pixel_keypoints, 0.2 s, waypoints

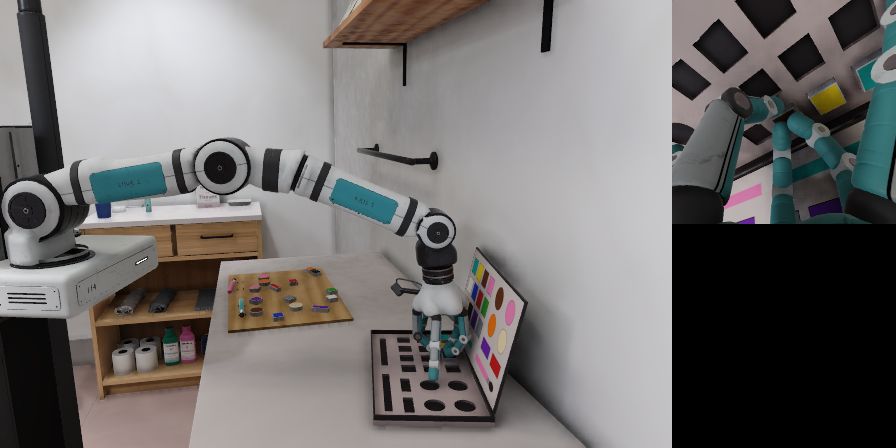R 215 253 979, 12 97 20, 99 -10 -8, 8, tips 0 -14 145, 104 -34 137, 8 7 141, -8 7 141, -107 -34 135. Base. Camera 474, -2 -98 -20

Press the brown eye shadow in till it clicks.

R598622506592707506609706506t500500499i500500499m500505504r500504504l499500499 B500500500
